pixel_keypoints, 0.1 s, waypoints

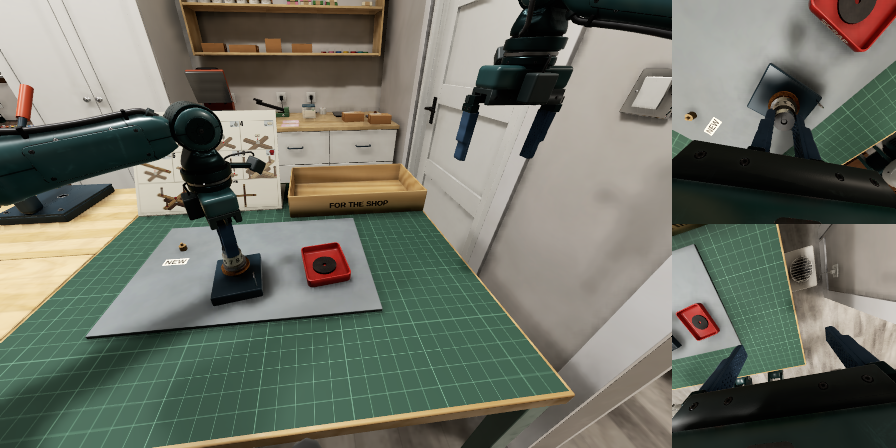R 267 -122 412, 0 83 55, 100 -5 8, 110. L -198 40 454, 0 84 54, 57 44 -69, 25. Base. Camera 381, 0 -84 -54

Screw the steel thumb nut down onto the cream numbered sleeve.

R687264502620392499693389499 L375442501394541501394523501 B500500500
